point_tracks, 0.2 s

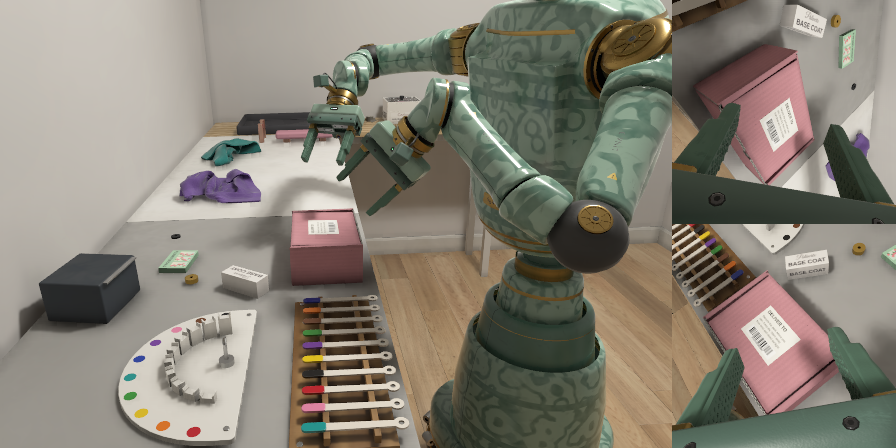R -27 -140 1067, -28 89 -36, -91 -13 39, 70. L 40 -57 895, -62 61 49, -64 -76 13, 70. Base. Camera 468, -2 -93 -37
0: (338.3, 109.7, 1.110)
1: (341.9, 157.7, 1.049)
2: (303.0, 154.3, 1.085)
10: (404.8, 143.7, 0.835)
11: (341.3, 171.6, 0.901)
12: (374.6, 210.1, 0.889)
base: (0.000, 0.000, 0.000)

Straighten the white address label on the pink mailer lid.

done
